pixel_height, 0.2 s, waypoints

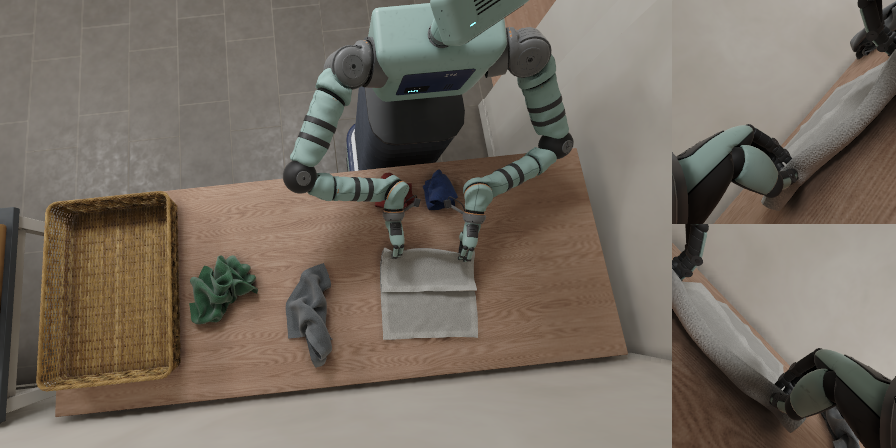R 173 1147 138, 1 87 -49, 2 -49 -87, 1, tips 14 35 103, 17 49 105, 4 48 105. L 378 1148 130, -5 86 -51, 7 51 85, 2, tips 14 -35 102, 18 -49 105, 3 -49 104. Base. Camera 1186, -1 98 20, 100 1 0

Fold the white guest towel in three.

R395250051500500500499t501510496i500490496m500495498 L461252050501500500498t501490496i499509497m500503498 B500501500
